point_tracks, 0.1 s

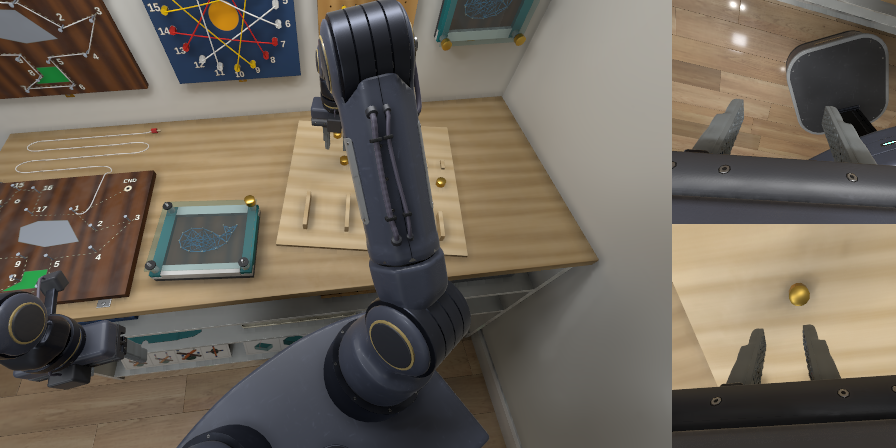R 1 -202 827, 0 53 85, 99 10 -6, 34. L -361 224 530, 0 53 85, 96 -23 14, 72. Base. Head -36 58. Camera 691, 0 -53 -85
0: (335.6, 103.3, 0.725)
1: (325.0, 142.3, 0.829)
2: (346.1, 144.2, 0.825)
10: (60.1, 346.0, 0.428)
11: (142.6, 353.1, 0.537)
12: (82.4, 369.4, 0.524)
base: (0.000, 0.000, 0.000)
head: (-0.627, 1.016)

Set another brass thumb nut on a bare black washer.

0: (344.4, 109.2, 0.756)
1: (333.1, 147.6, 0.857)
2: (353.5, 146.0, 0.860)
10: (60.4, 345.7, 0.428)
11: (142.8, 352.9, 0.537)
12: (82.5, 369.2, 0.524)
head: (-0.625, 1.015)
